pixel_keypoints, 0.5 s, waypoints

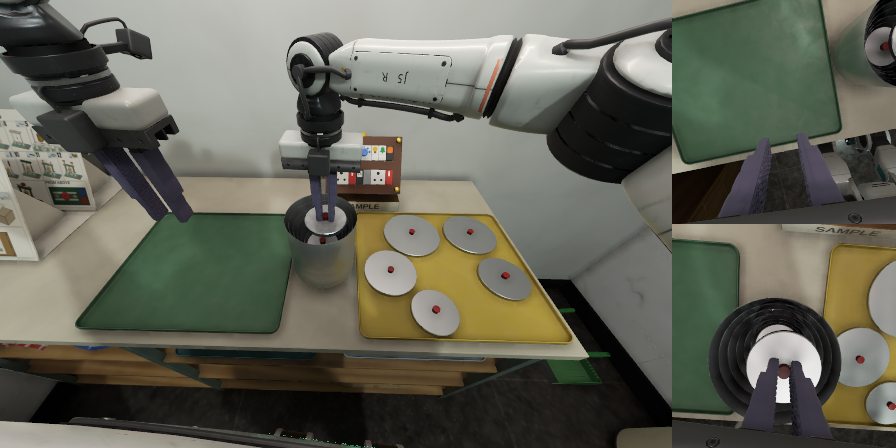R -22 -21 469, 0 70 72, 100 7 -7, 14. L -258 -20 349, 0 69 72, 100 7 -6, 32. Base. Head 6 46. Camera 506, 0 -69 -72

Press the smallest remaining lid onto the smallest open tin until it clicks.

R482437584481502569490502571 L281368502350481501319478501 B500500500 E500500
